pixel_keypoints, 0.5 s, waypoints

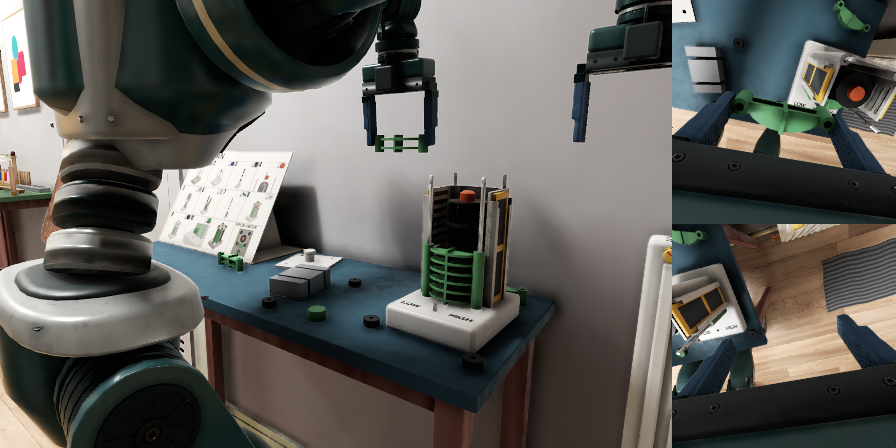R 358 -110 508, 0 98 18, 75 12 -65, 108. L 107 -144 714, 7 96 26, 78 11 -61, 99. Base. Camera 285, 0 -98 -18

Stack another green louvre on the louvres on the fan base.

R810202500737363500861359500 L617257375655385373584385388 B500500500
